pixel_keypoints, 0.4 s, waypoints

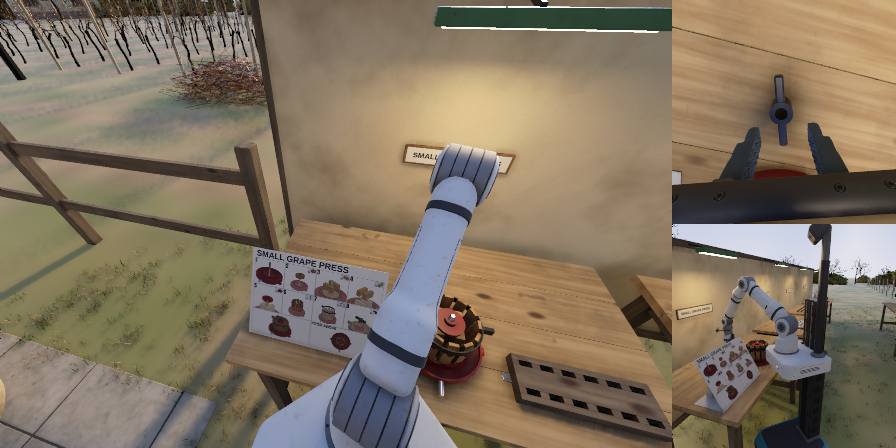R 345 158 944, 0 74 67, 100 -6 6, 48. Base. Camera 844, 0 -75 -67

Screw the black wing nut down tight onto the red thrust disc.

R593549557577579554594579552 B500500500
